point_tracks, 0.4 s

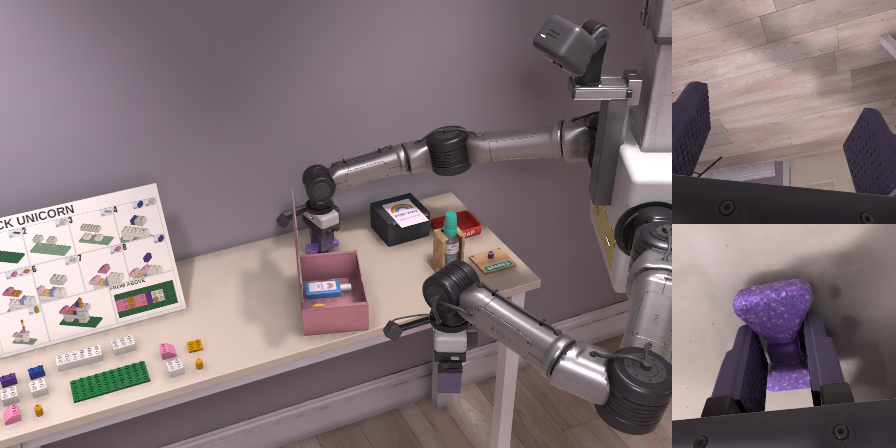R -36 46 2229, 4 84 55, -55 -44 71, 28. L 198 250 1550, 4 84 55, 7 -55 83, 94. Base. Camera 1281, -4 -84 -55
0: (318.7, 201.1, 2.164)
1: (326.2, 245.5, 2.212)
2: (315.9, 237.0, 2.247)
10: (449.3, 311.6, 1.484)
11: (445.8, 343.2, 1.598)
12: (448.3, 387.3, 1.503)
base: (0.000, 0.000, 0.000)

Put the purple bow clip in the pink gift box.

0: (318.0, 178.9, 2.119)
1: (325.3, 224.2, 2.169)
2: (315.3, 216.9, 2.199)
10: (449.1, 311.4, 1.485)
11: (445.7, 343.0, 1.598)
12: (448.1, 387.1, 1.503)
